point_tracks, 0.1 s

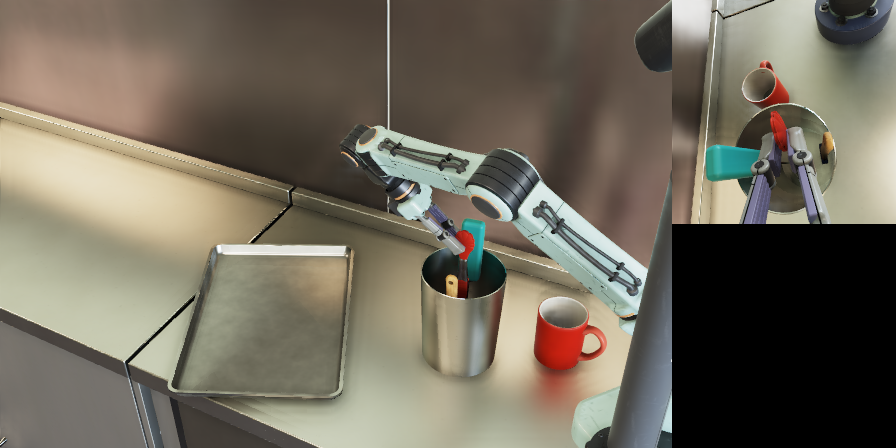R 175 24 1199, 69 66 29, -36 67 -65, 6. Camera 975, -4 -81 -58
0: (399.2, 184.1, 1.164)
1: (456.7, 233.0, 1.208)
2: (451.9, 245.3, 1.191)

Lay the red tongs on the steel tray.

0: (401.0, 181.7, 1.161)
1: (457.2, 232.6, 1.204)
2: (453.7, 242.0, 1.191)
